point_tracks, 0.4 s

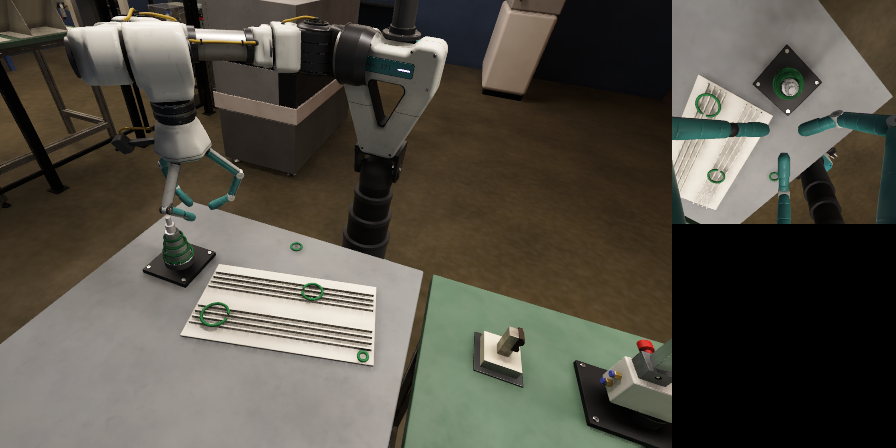R -258 -8 643, -8 76 65, 10 -64 76, 38, tips 0 -26 167, 22 13 167, -22 12 167. Camera 530, 8 -77 -63
0: (186.6, 163.9, 0.565)
1: (193.1, 228.5, 0.622)
2: (205.4, 209.4, 0.665)
3: (0.000, -0.026, 0.167)
4: (0.022, 0.013, 0.167)
5: (-0.022, 0.012, 0.167)

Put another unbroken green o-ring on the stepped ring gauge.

0: (250.7, 178.9, 0.615)
1: (251.8, 237.6, 0.670)
2: (258.3, 220.0, 0.713)
3: (0.000, -0.024, 0.167)
4: (0.021, 0.012, 0.167)
